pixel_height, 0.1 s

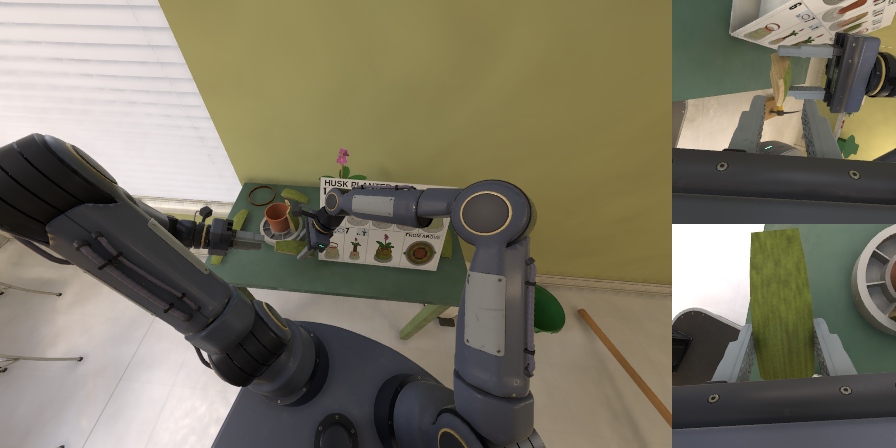R -106 593 357, -55 83 -9, -16 1 99, 48. L -220 537 343, 88 45 15, 45 -89 7, 32. Base. Camera 736, 0 80 61, 100 0 0

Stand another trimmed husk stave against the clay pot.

R300247144500500502490 L257243197499500498500
